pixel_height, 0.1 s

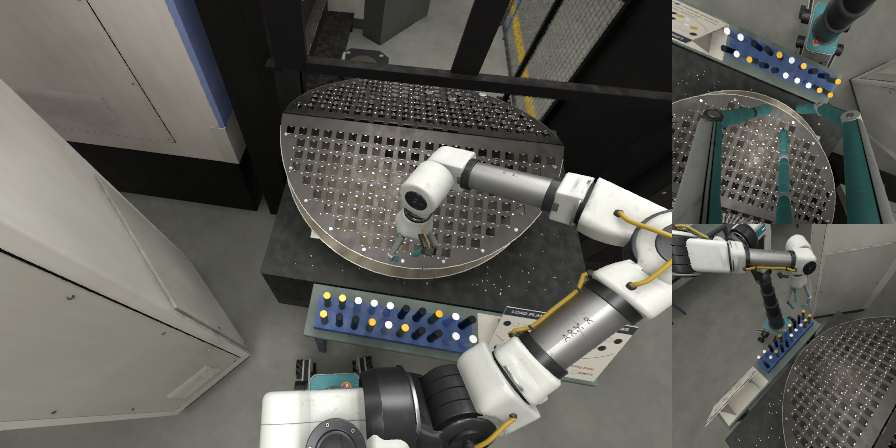R 181 807 357, 4 100 -1, -96 4 29, 43, tips 0 -28 200, 24 14 200, -24 14 200. Base. Camera 1366, 0 88 48, 100 0 0

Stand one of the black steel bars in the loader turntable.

R402251537498466496499t500500500i500500500m500500500 B500500500
